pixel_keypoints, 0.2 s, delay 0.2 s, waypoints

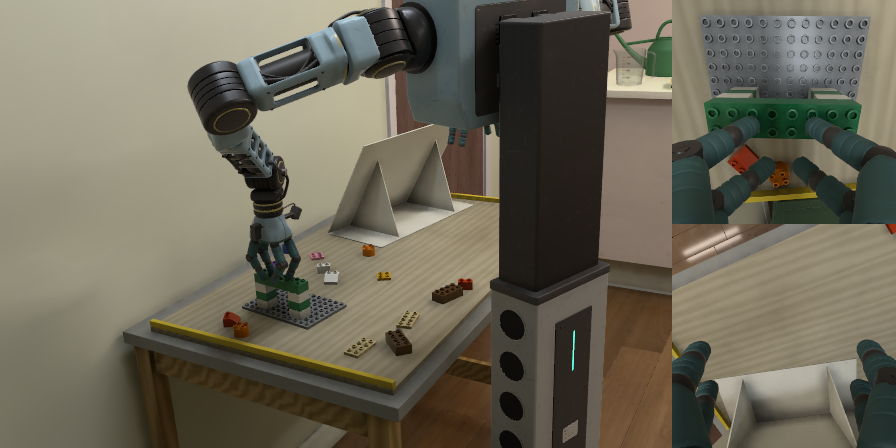R 344 -218 1860, 7 94 32, -79 25 -55, 112, tips 19 -66 131, 19 66 131, -19 66 131, -19 -66 131. L -128 105 1567, 6 94 34, 77 17 -61, 35, tips 18 24 130, 19 -27 130, -19 -15 129, -19 15 129. Base. Camera 1465, -7 -94 -32

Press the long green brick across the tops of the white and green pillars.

R636294500654360500618374501 L434501502446584505433578499t500491499i500517496m500505499r500495498 B500501500
